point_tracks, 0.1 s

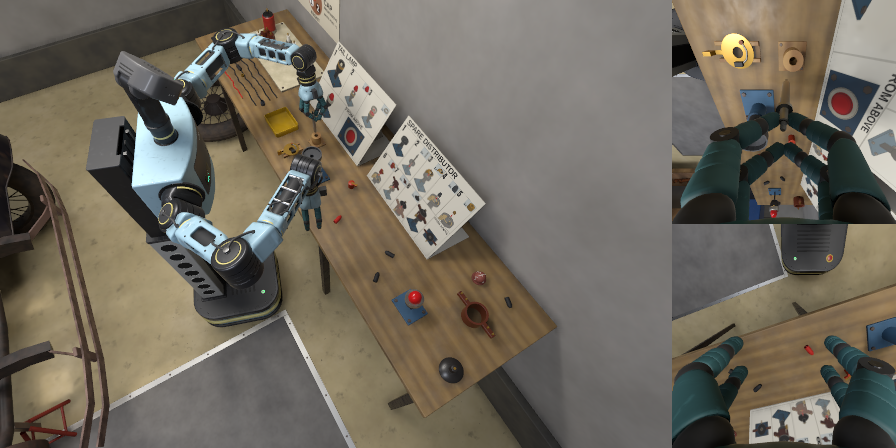R -80 -36 1160, 0 49 87, -20 -86 48, 84, tips 19 -50 131, 19 50 131, -19 50 131, -19 -50 131. L -79 -409 1391, 13 66 74, 87 -43 23, 5, tips 19 10 130, 19 -11 130, -19 -6 129, -19 6 129. Base. Camera 1219, 0 -49 -87
0: (307.2, 190.1, 1.055)
1: (312.3, 225.8, 1.135)
2: (307.0, 197.9, 1.185)
3: (0.019, -0.050, 0.131)
4: (0.019, 0.050, 0.131)
5: (-0.019, 0.050, 0.131)
6: (-0.019, -0.050, 0.131)
10: (308.3, 85.1, 1.302)
11: (317.1, 113.7, 1.394)
12: (311.3, 116.1, 1.388)
13: (0.019, 0.010, 0.130)
14: (0.019, -0.011, 0.130)
15: (-0.019, -0.006, 0.129)
16: (-0.019, 0.006, 0.129)
base: (0.000, 0.000, 0.000)

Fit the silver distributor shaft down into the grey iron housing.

0: (307.3, 190.2, 1.055)
1: (312.4, 225.9, 1.135)
2: (307.1, 198.0, 1.185)
10: (305.6, 88.4, 1.236)
11: (314.3, 118.5, 1.327)
12: (309.4, 120.5, 1.322)
13: (0.019, 0.004, 0.127)
14: (0.019, 0.000, 0.126)
15: (-0.019, 0.000, 0.126)
16: (-0.019, 0.000, 0.126)
